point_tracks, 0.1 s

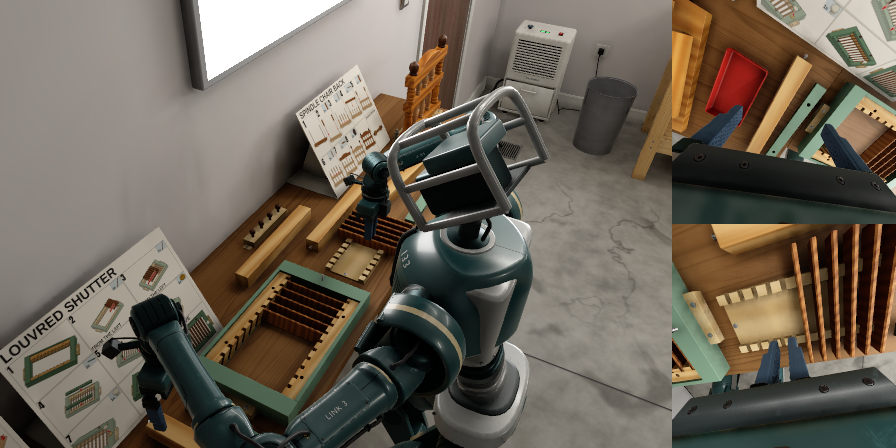R 92 25 1545, -5 81 58, 46 -50 74, 13. L -291 309 1024, -3 78 63, 21 -61 76, 110. Base. Camera 1075, 3 -78 -63
0: (372.9, 195.3, 1.476)
1: (366.4, 235.4, 1.533)
2: (371.4, 229.3, 1.557)
10: (162.8, 352.1, 0.948)
11: (188.2, 365.2, 1.073)
12: (157.6, 426.1, 0.974)
base: (0.000, 0.000, 0.000)

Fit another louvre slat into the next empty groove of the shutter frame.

0: (377.2, 194.9, 1.499)
1: (371.6, 233.4, 1.562)
2: (376.5, 226.8, 1.585)
